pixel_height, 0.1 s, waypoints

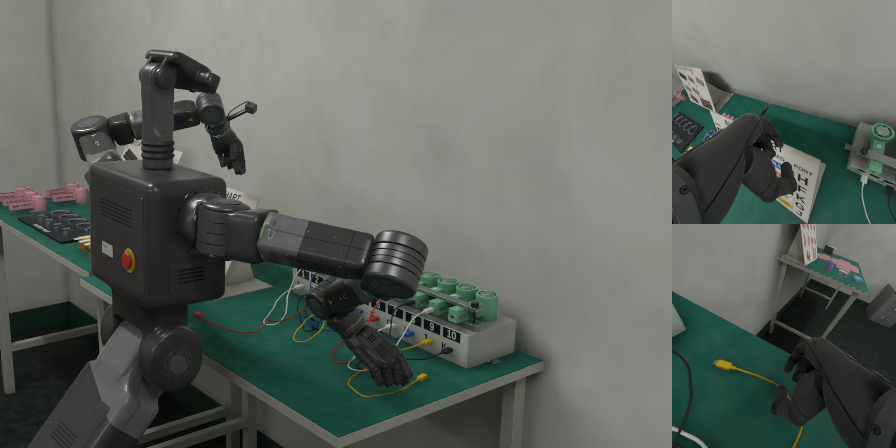R 126 748 1640, 25 93 26, 71 0 -70, 12, tips 17 28 106, 18 66 108, 6 43 74, -10 40 66, -22 39 59. L -249 454 2318, 27 96 -11, -4 -10 -99, 13, tips 17 -27 107, 17 -67 108, 7 -43 74, -10 -40 66, -22 -40 59. Base. Camera 776, 0 25 97, 100 -1 0

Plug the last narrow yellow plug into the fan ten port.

R412368035499502502499t500499500i500500500m499500500r500500500l500500500 L242175321501500500501t500500500i500500500m500500500r500500500l500500500 B500500500
